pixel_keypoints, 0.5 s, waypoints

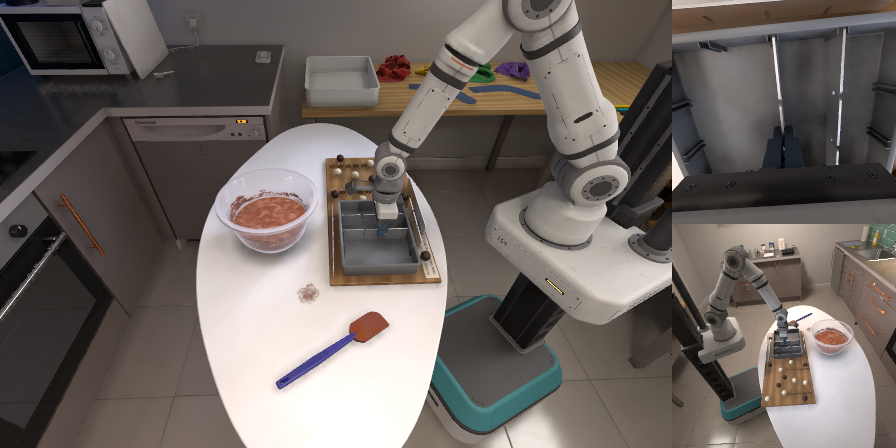R 121 20 915, -1 73 69, -4 -69 73, 1. Base. Camera 688, 1 -73 -69

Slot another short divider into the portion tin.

R548458500544517495543503506 B499500500
